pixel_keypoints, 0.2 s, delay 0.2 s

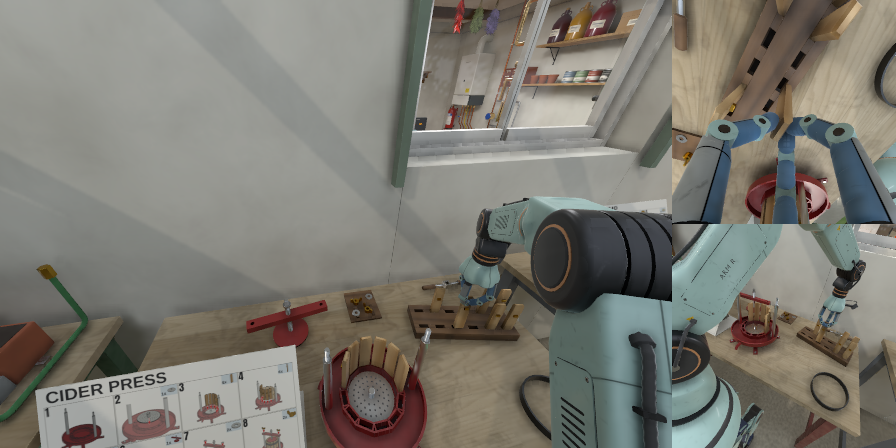R 383 220 678, 1 86 51, 3 51 -86, 5, tips 0 -14 146, 6 7 143, -6 7 143. Base. Camera 693, 0 -86 -50

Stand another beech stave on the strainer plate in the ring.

R646563409628611410634617424t500516491i488490491m512490491 B500500500
